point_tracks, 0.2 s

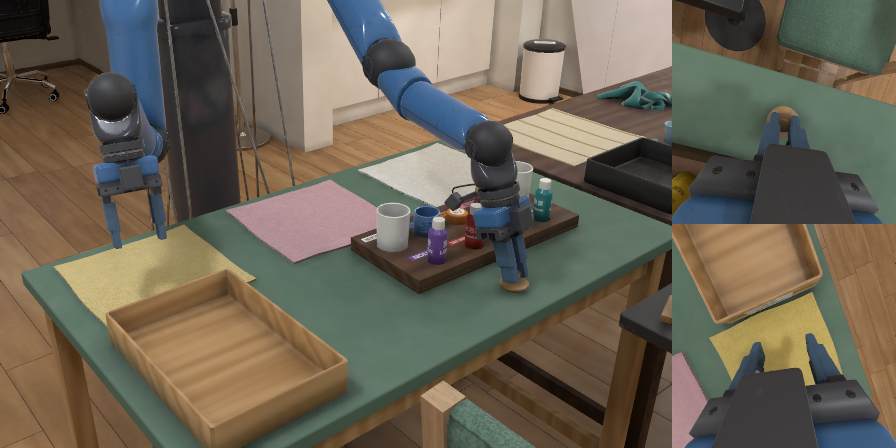R -316 19 1240, 15 98 16, -90 20 -38, 60. L 300 82 1300, 23 95 21, -74 31 -60, 16. Base. Camera 1458, -1 -89 -46
0: (123.6, 160.9, 1.221)
1: (162.7, 229.9, 1.255)
2: (112.8, 240.2, 1.224)
10: (500.0, 203.4, 1.276)
11: (507.2, 275.4, 1.290)
12: (519.9, 267.9, 1.311)
base: (0.000, 0.000, 0.000)

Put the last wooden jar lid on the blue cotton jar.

0: (123.7, 160.8, 1.221)
1: (162.7, 229.8, 1.255)
2: (112.8, 240.0, 1.224)
10: (500.3, 203.8, 1.275)
11: (508.7, 275.0, 1.291)
12: (519.0, 269.0, 1.309)
